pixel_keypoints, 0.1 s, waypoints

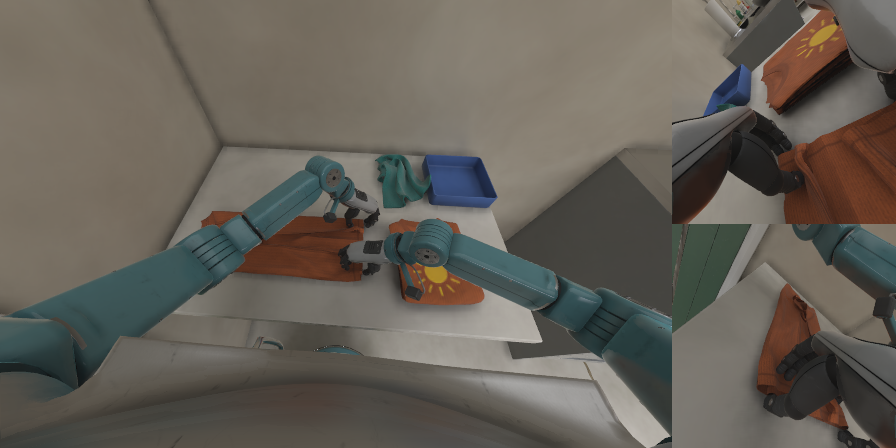R 54 115 580, -9 53 84, -94 -33 11, 34, tips 15 22 124, 21 71 126, 4 71 125. L 69 -1 659, -6 56 82, -98 12 -15, 34, tips 15 -22 124, 21 -72 125, 4 -72 125. Base. Head 5 56. Camera 1403, 0 -56 -83

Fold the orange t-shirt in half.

R528534507525568507514562503t502520495i500487497m500494498 L528458501514500502529497500t500496500i500503500m500502500 B500500500 E500500
